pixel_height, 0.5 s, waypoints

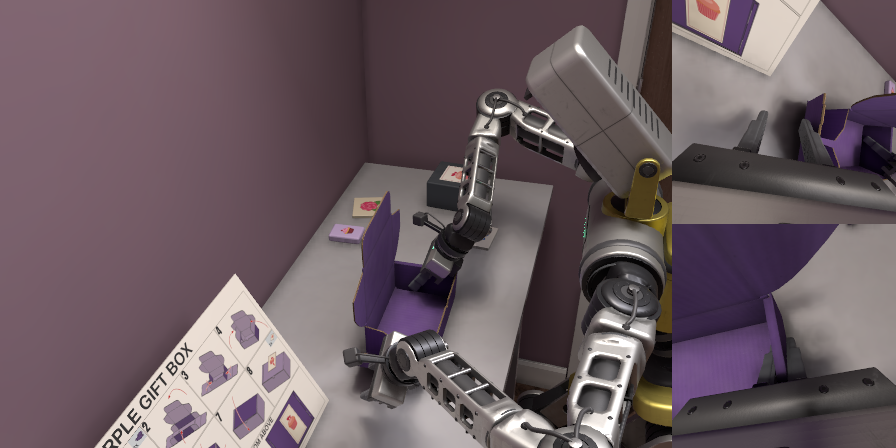R 108 935 1168, -52 83 19, 33 -1 94, 9. L -1 893 846, -37 78 50, 31 -41 86, 45. Base. Camera 960, -4 55 83, 100 7 0

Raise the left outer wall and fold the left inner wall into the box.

R415284019501500502491 L380347087503499499501 B500500500
